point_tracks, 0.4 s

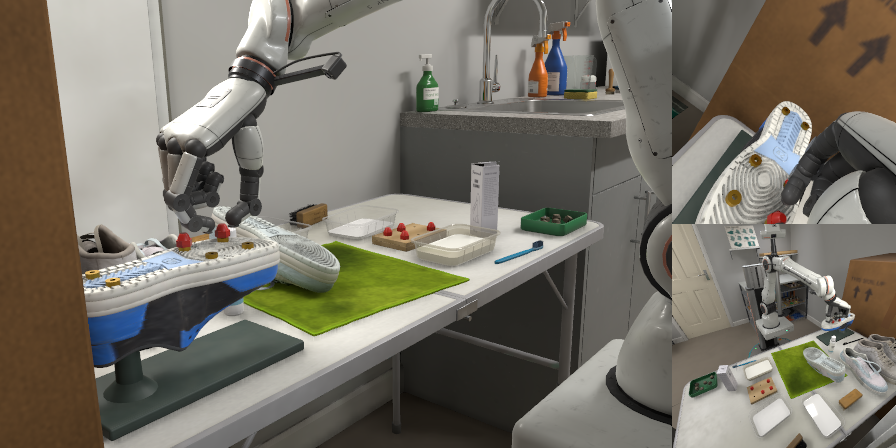R -149 8 837, 0 97 23, -67 17 -72, 9, tips 24 45 155, 25 88 157, 9 61 105, -14 57 94, -30 56 85. Base. Camera 1072, -3 -97 -24
0: (214.3, 134.9, 0.809)
1: (227.0, 227.6, 0.847)
2: (209.1, 231.6, 0.826)
3: (0.024, 0.045, 0.155)
4: (0.025, 0.088, 0.157)
5: (0.009, 0.061, 0.105)
6: (-0.014, 0.057, 0.094)
7: (-0.030, 0.056, 0.085)
base: (0.000, 0.000, 0.000)

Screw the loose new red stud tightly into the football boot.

0: (211.7, 141.2, 0.812)
1: (222.2, 233.1, 0.851)
2: (214.2, 238.3, 0.824)
5: (0.009, 0.062, 0.105)
